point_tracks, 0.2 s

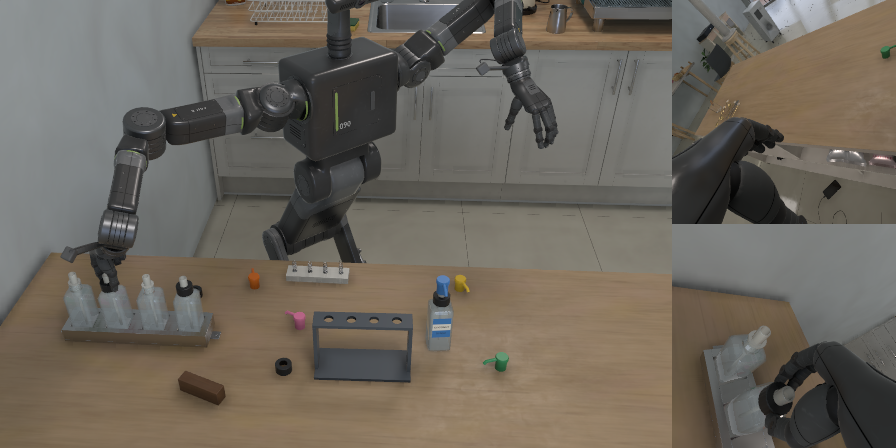R -509 129 1557, 2 82 58, -62 -44 65, 29, tips 16 25 124, 24 70 125, 6 67 125, -10 43 56, -22 42 51. L 475 -225 1739, 2 82 57, -57 -46 68, 96, tips 15 12 123, 21 -106 124, 4 -106 125, -13 -107 122, -28 -104 102. Base. Camera 2014, -2 -82 -57
0: (97.4, 237.3, 1.487)
1: (113.7, 285.6, 1.541)
2: (104.7, 274.9, 1.572)
3: (0.016, 0.025, 0.124)
4: (0.024, 0.070, 0.125)
5: (0.006, 0.067, 0.125)
6: (-0.010, 0.043, 0.056)
7: (-0.022, 0.042, 0.051)
10: (530.6, 89.3, 1.670)
11: (507.0, 125.1, 1.779)
12: (541.7, 142.4, 1.700)
13: (0.015, 0.012, 0.123)
14: (0.021, -0.106, 0.124)
15: (0.004, -0.106, 0.125)
16: (-0.013, -0.107, 0.122)
17: (-0.028, -0.104, 0.102)
base: (0.000, 0.000, 0.000)

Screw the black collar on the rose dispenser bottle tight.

0: (97.1, 237.1, 1.487)
1: (113.1, 283.4, 1.546)
2: (104.8, 276.6, 1.566)
3: (0.016, 0.027, 0.124)
4: (0.024, 0.069, 0.125)
5: (0.006, 0.067, 0.124)
7: (-0.021, 0.041, 0.052)
10: (530.7, 89.4, 1.670)
11: (507.0, 125.2, 1.778)
12: (541.7, 142.5, 1.699)
